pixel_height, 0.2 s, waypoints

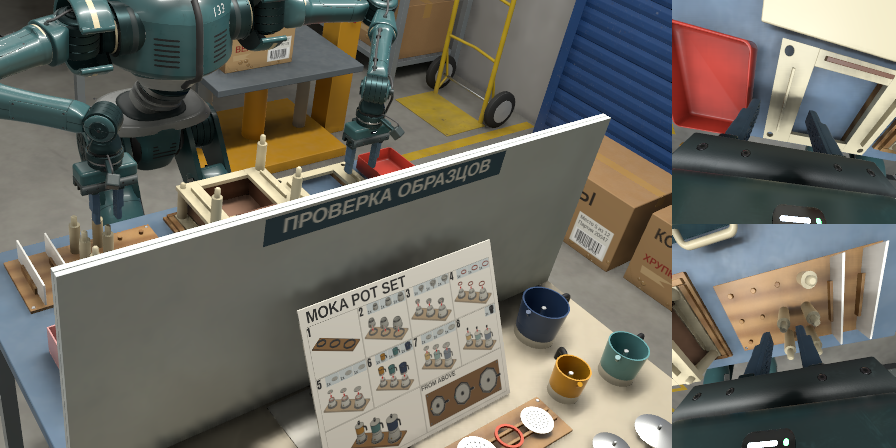R -321 952 1274, 0 100 0, -81 0 -59, 33. L 205 1005 1669, 0 100 0, -81 0 -59, 64. Base. Camera 1067, 8 58 81, 99 -14 0

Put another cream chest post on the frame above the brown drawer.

R107222094501500501500 L359164061 B500500500
